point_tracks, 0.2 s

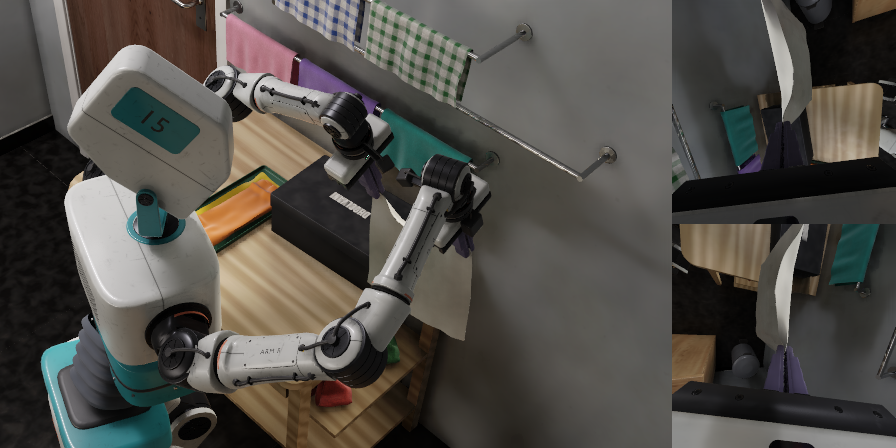R 228 42 1550, 24 43 87, 64 -74 19, 3. L 74 -65 1647, 24 43 87, -64 74 -19, 2. Base. Camera 1480, 7 -71 -70
0: (455.7, 216.8, 1.446)
1: (459.7, 251.4, 1.548)
2: (467.7, 241.6, 1.553)
10: (360.8, 156.6, 1.543)
11: (370.5, 192.6, 1.645)
12: (377.8, 184.0, 1.649)
base: (0.000, 0.000, 0.000)

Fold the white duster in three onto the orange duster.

0: (455.7, 216.7, 1.446)
1: (459.2, 252.0, 1.548)
2: (468.2, 241.0, 1.553)
10: (360.8, 156.6, 1.543)
11: (370.8, 192.2, 1.645)
12: (377.5, 184.4, 1.649)
